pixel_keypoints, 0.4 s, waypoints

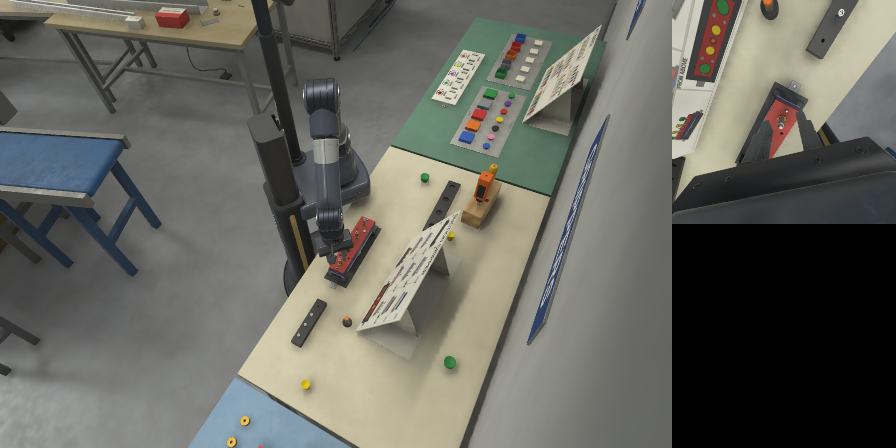R 3 115 1428, 9 58 81, -96 27 -9, 37. Base. Camera 1356, -9 -59 -81

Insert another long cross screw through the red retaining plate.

R470586468484612467467614473 B500500500
